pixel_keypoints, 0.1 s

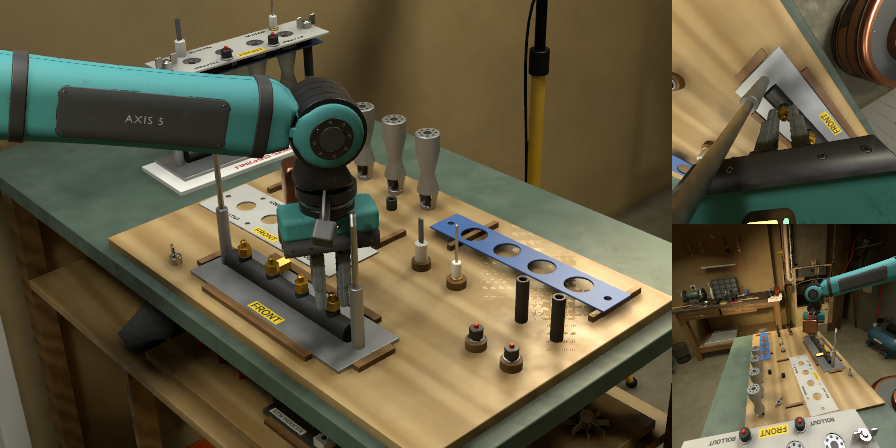R -5 86 1266, 5 88 48, -98 14 -16, 15. Camera 1608, -5 -87 -48

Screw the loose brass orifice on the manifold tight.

R490473500514603500477610499
